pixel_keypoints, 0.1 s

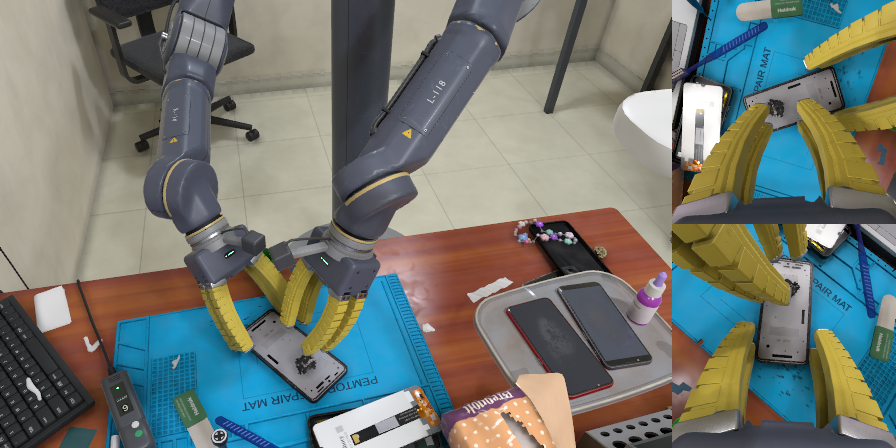R -104 155 793, 48 86 19, -67 50 -55, 72. L -42 154 743, -38 83 40, -57 -55 61, 33. Camera 669, 0 -74 -67

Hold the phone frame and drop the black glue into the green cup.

R382554500446621508409679505 L497561504456645503474681506
